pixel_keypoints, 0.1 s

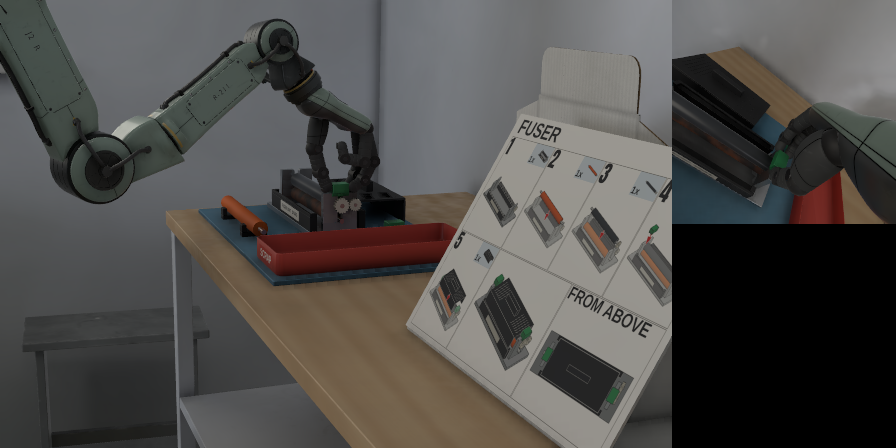R 6 -71 1693, -1 98 22, 94 -6 33, 25, tips 20 34 148, 31 78 150, 8 78 150, -13 49 78. Base. Camera 411, 1 -97 -22

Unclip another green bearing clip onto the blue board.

R503322499494430501511429498t503533487i497481494m499481492r500500497 B500500500
